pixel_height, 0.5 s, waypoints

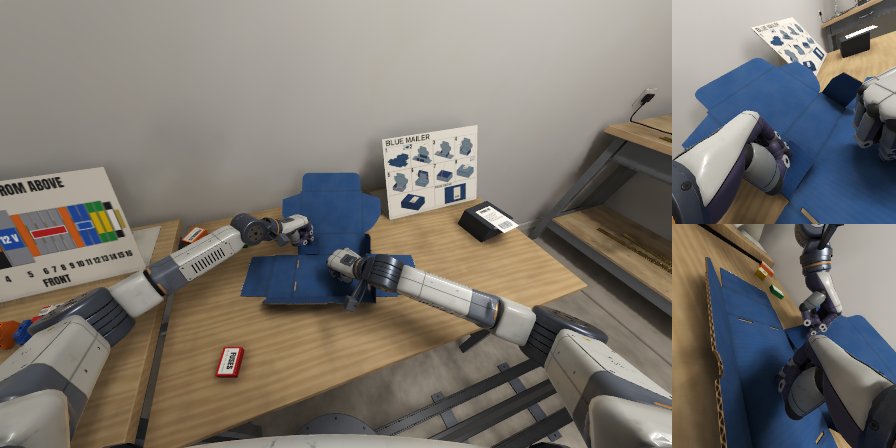R -2 601 379, -14 96 23, -75 -26 61, 0, tips 21 44 80, 17 46 124, 6 43 74, -10 40 66, -23 38 60. L -85 565 487, 38 92 7, -54 27 -80, 0, tips 21 -44 80, 17 -48 124, 6 -43 75, -10 -40 66, -22 -39 59. Base. Head 0 45. Camera 616, 0 71 71, 100 0 0

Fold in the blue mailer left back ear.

R334276007499500499500t500500500i499507502m500500500r500500500l500500500 L301240069503499498500t500501500i499499500m500500500r500500501l500500500 B500500500
